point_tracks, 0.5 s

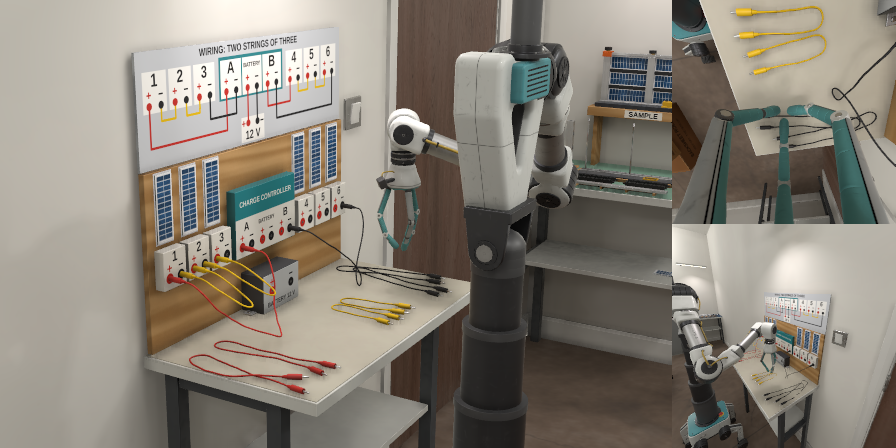R 160 50 2372, 0 96 28, -32 -26 91, 13, tips 0 -13 199, 11 6 199, -11 7 199. Base. Camera 1631, 0 -96 -27
0: (401.5, 195.8, 2.339)
1: (403.2, 245.4, 2.358)
2: (398.0, 241.6, 2.387)
3: (0.000, -0.013, 0.199)
4: (0.011, 0.006, 0.199)
5: (-0.011, 0.007, 0.199)
base: (0.000, 0.000, 0.000)

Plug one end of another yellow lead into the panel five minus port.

0: (408.9, 219.5, 2.297)
1: (405.4, 269.9, 2.315)
2: (409.9, 265.9, 2.344)
5: (-0.011, 0.006, 0.200)
